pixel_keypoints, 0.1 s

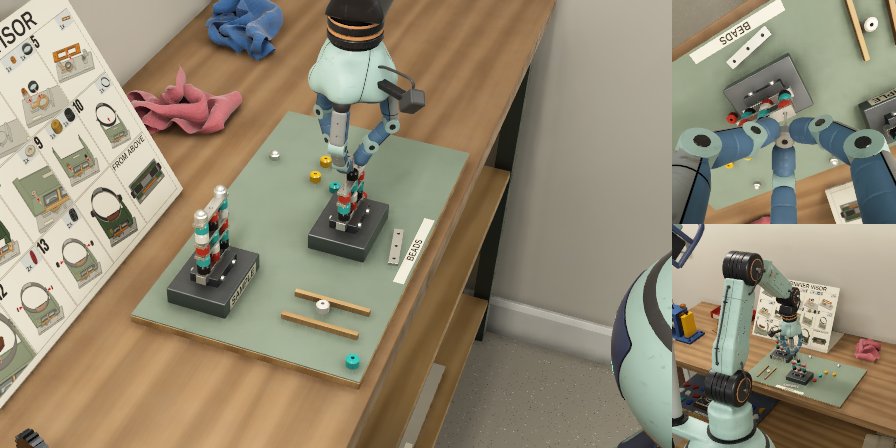R 15 -78 1180, -3 78 62, -98 10 -18, 9, tips 0 -12 146, 10 7 146, -12 6 146. Base. Camera 815, 4 -78 -62

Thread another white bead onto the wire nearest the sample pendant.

R517252497520390497504393498t500507497i490495495m510494495 B500500500
